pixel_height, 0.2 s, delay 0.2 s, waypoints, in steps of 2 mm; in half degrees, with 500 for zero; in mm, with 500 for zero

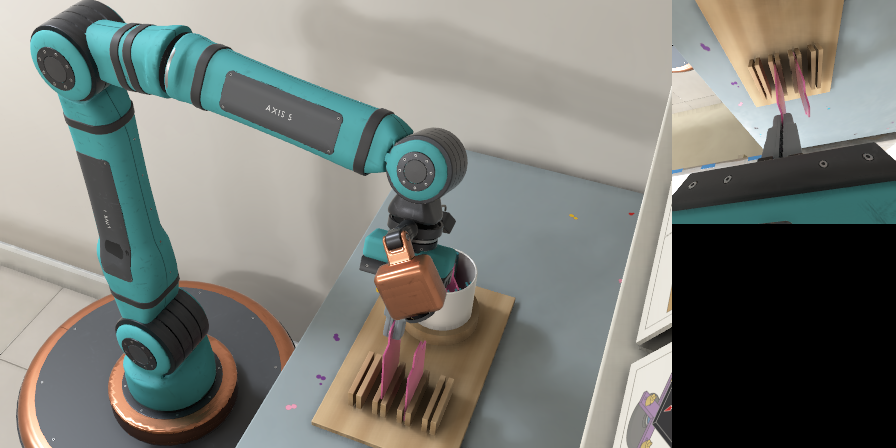R 76 844 734, -16 91 -39, 92 0 -39, 2. Camera 1869, 0 67 74, 100 0 0

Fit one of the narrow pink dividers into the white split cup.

R407252562500467500498
